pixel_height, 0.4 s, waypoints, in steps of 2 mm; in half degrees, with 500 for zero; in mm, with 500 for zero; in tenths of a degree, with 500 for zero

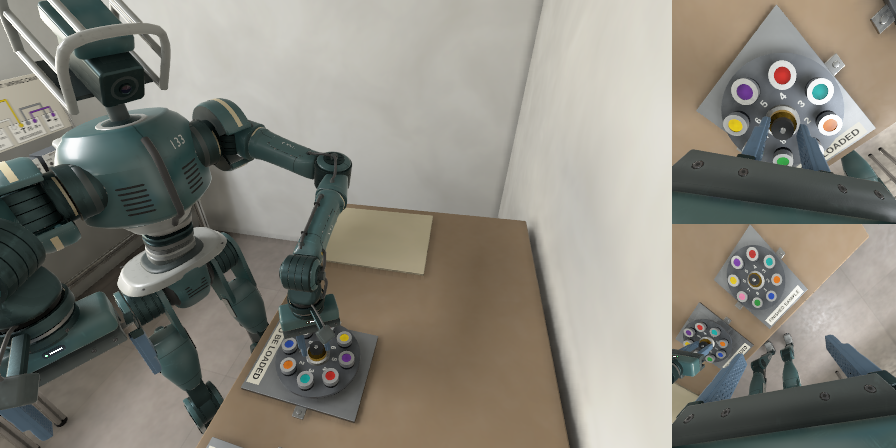R -318 377 229, 0 100 0, -78 0 -62, 110. L -98 617 454, 0 100 0, -97 0 -23, 38. Base. Camera 1542, -5 56 82, 100 9 0

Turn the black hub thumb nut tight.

R101391582 L315345462500456500500 B500500500
